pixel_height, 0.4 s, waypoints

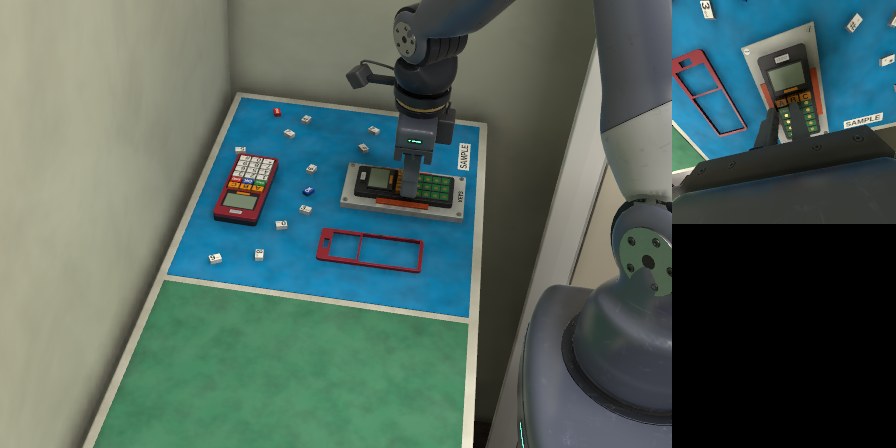R 131 735 920, 0 100 0, 15 0 99, 19. Base. Camera 772, 3 66 75, 100 -5 0

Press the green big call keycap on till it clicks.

R410175037500500500500 B500500500
